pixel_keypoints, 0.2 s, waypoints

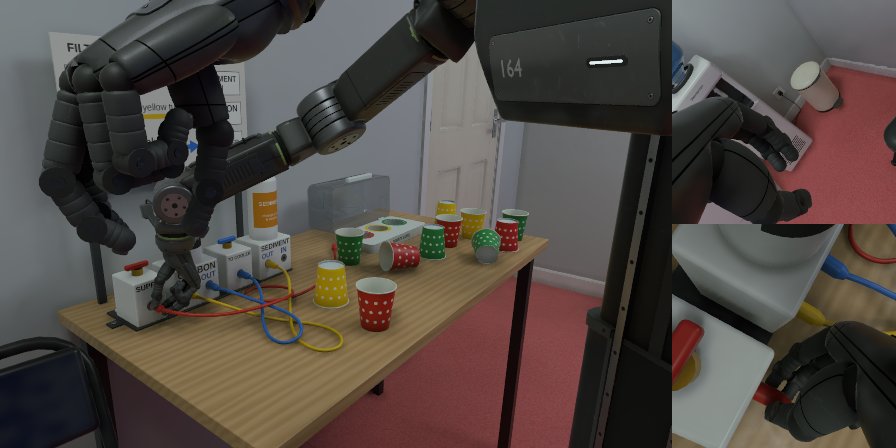R -314 145 849, -53 84 -9, 57 44 70, 7, tips 11 31 104, 21 51 105, 5 51 105, -8 36 47, -18 35 43. L -89 -2 236, -1 96 27, 85 -14 50, 23, tips 13 -21 104, 20 -57 105, 6 -57 105, -8 -34 55, -18 -33 50. Base. Camera 418, 1 -96 -27

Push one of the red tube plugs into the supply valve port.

R357533502315614506323619500t507535478i495480491m499481489r500500500l500499501 L293115504367485507267505498t500500500i500499500m500501500r500500500l500500500 B500500500
